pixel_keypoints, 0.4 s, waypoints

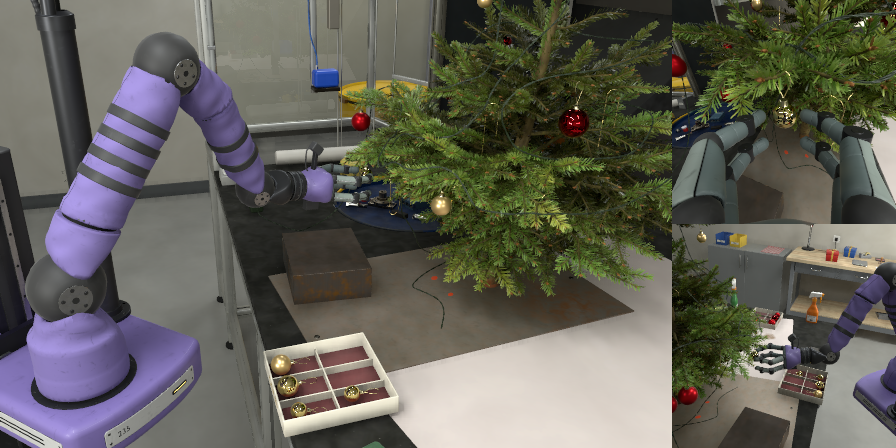R 51 -91 1348, 83 -9 54, 54 34 -77, 37, tips 18 -28 147, 18 26 146, -18 27 147, -18 -27 146. Camera 767, 0 -91 -40

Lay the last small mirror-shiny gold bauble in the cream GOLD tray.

R479440502517429504533442500t500499500i500501500m500500500r500500500
